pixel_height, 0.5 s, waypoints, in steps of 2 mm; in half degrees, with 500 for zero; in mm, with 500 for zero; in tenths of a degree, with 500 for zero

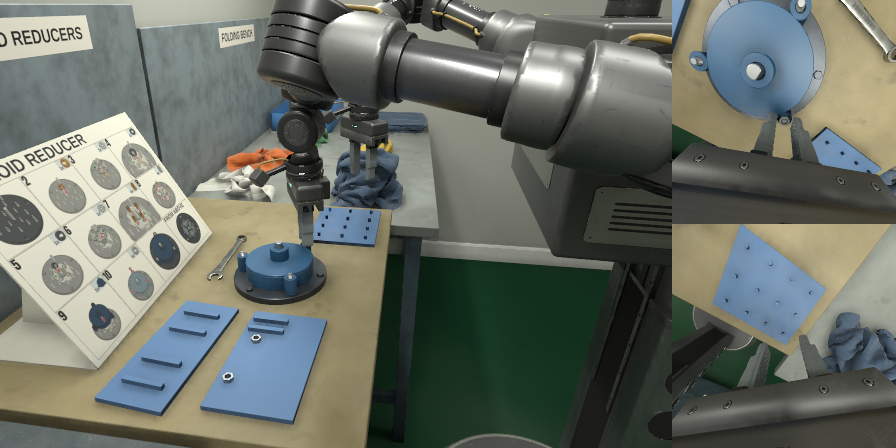R 60 340 990, 0 100 0, -59 0 81, 42. L -58 397 779, 0 100 0, -26 0 97, 21. Base. Camera 1306, 0 43 90, 100 0 0

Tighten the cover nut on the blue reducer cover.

R362170483500500500501 L305235455500363500500 B500500500
